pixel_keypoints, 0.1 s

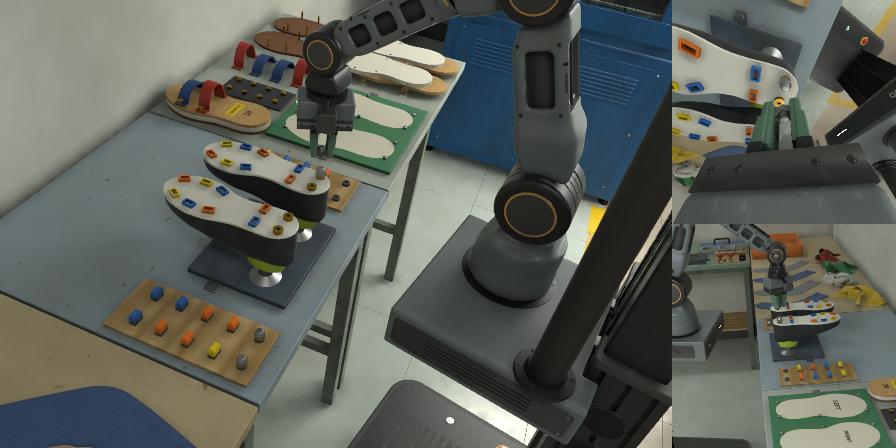R -26 -138 1092, -10 75 65, 99 3 11, 17. Base. Camera 830, 10 -75 -65

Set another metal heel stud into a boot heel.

R485315491474405492484405491 B500500500
